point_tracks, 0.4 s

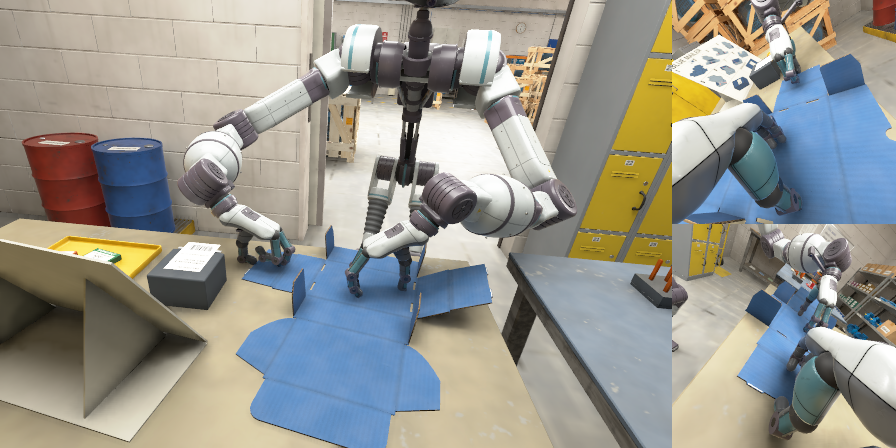R -173 105 889, 5 91 40, 97 5 -25, 31, tips 23 21 135, 25 92 135, 8 54 93. L 97 139 814, -7 90 43, 98 -1 19, 87, tips 19 -1 152, 30 -108 154, 5 -108 154. Base. Camera 498, 6 -90 -44
0: (259.0, 220.9, 0.840)
1: (256.4, 264.0, 0.895)
2: (275.1, 265.6, 0.882)
3: (0.023, 0.021, 0.135)
4: (0.025, 0.092, 0.135)
5: (0.008, 0.054, 0.093)
10: (383.9, 237.4, 0.762)
11: (399.2, 282.6, 0.824)
12: (354.5, 284.7, 0.804)
13: (0.019, -0.001, 0.152)
14: (0.030, -0.108, 0.154)
15: (0.005, -0.108, 0.154)
base: (0.000, 0.000, 0.000)

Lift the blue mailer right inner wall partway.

0: (255.9, 219.7, 0.842)
1: (262.7, 264.0, 0.891)
2: (275.6, 263.4, 0.880)
3: (0.025, 0.027, 0.133)
4: (0.024, 0.092, 0.135)
10: (382.7, 242.5, 0.768)
11: (397.6, 286.8, 0.830)
12: (354.3, 289.0, 0.811)
13: (0.021, -0.006, 0.153)
14: (0.030, -0.109, 0.155)
15: (0.005, -0.110, 0.154)
